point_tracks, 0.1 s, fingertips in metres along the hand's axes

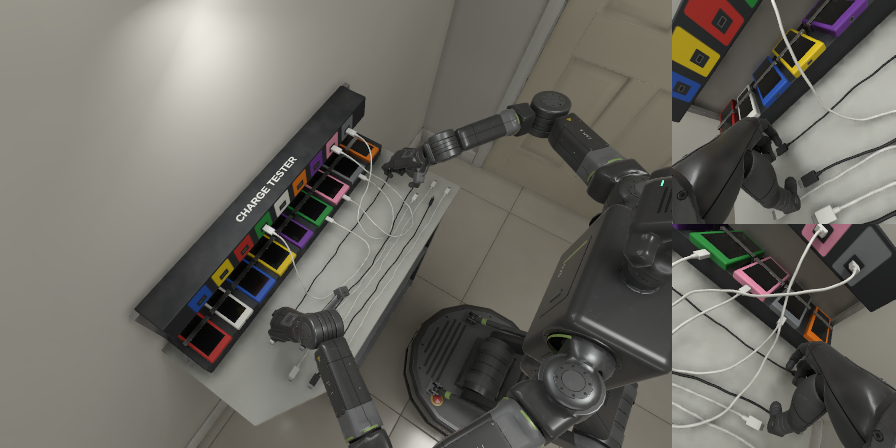R 196 -130 1207, 9 51 85, -84 -42 34, 34, tips 16 13 114, 16 81 114, 6 43 74, -10 41 66, -21 39 60. L -104 271 993, 1 61 79, 83 44 -35, 33, tips 16 -14 110, 16 -80 113, 6 -43 74, -10 -40 66, -21 -39 60. Base. Camera 1049, -1 -48 -88
0: (402.0, 153.9, 1.105)
1: (407.9, 183.6, 1.198)
2: (391.8, 176.7, 1.216)
3 thumb: (0.016, 0.013, 0.114)
4 index: (0.016, 0.081, 0.114)
5 middle: (0.006, 0.043, 0.074)
6 ring: (-0.010, 0.041, 0.066)
7 little: (-0.021, 0.039, 0.060)
10: (288.0, 311.1, 0.898)
11: (301.6, 337.7, 0.984)
12: (284.8, 326.3, 1.003)
13 thumb: (0.016, -0.014, 0.110)
14 index: (0.016, -0.080, 0.113)
15 middle: (0.006, -0.043, 0.074)
16 ring: (-0.010, -0.040, 0.066)
17 little: (-0.021, -0.039, 0.060)
base: (0.000, 0.000, 0.000)

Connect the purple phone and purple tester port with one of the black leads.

0: (401.0, 152.4, 1.110)
1: (404.9, 181.0, 1.206)
2: (391.9, 175.6, 1.220)
3 thumb: (0.016, 0.022, 0.106)
4 index: (0.016, 0.071, 0.108)
5 middle: (0.006, 0.044, 0.073)
6 ring: (-0.010, 0.041, 0.065)
7 little: (-0.021, 0.039, 0.059)
10: (288.6, 307.5, 0.904)
11: (296.1, 336.1, 0.987)
12: (283.9, 327.9, 0.999)
13 thumb: (0.017, -0.025, 0.106)
14 index: (0.017, -0.070, 0.108)
15 middle: (0.006, -0.043, 0.075)
16 ring: (-0.010, -0.040, 0.065)
